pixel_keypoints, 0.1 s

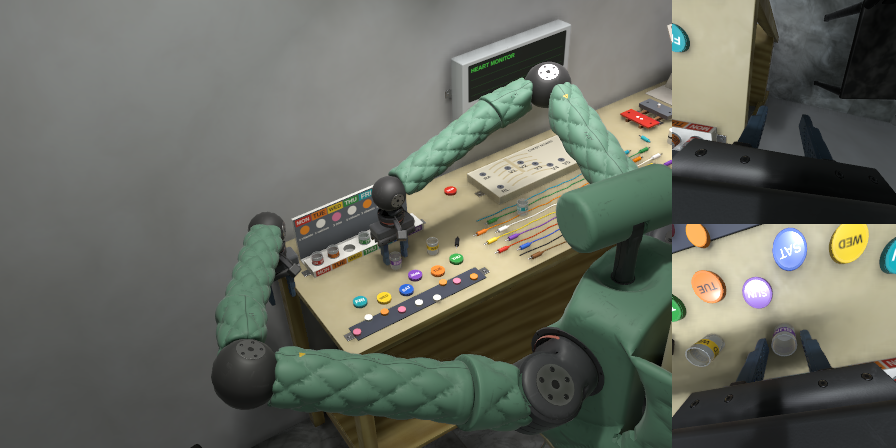R 160 86 1901, 13 79 60, -88 37 -30, 45. L -135 179 1763, 12 79 61, -88 37 -31, 45. Base. Camera 1279, -12 -79 -61

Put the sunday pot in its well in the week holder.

R554494500565541498551551501 L437551500434612500457597500 B500500500
